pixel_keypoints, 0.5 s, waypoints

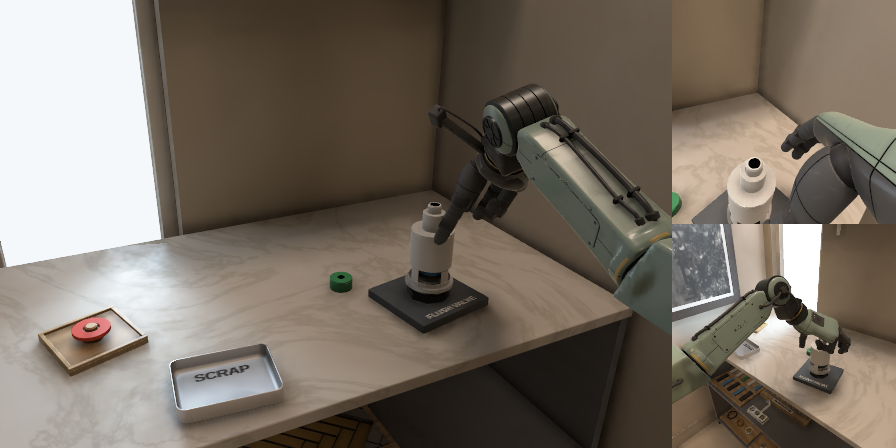R 194 -6 956, -34 74 58, 55 -34 76, 105, tips 19 -6 148, 31 118 150, 8 119 150, -14 48 80. Base. Camera 550, 1 -91 -41

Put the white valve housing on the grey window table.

R632427537586528552608499519t500521500i500480500m500479500r500500500 B500500500
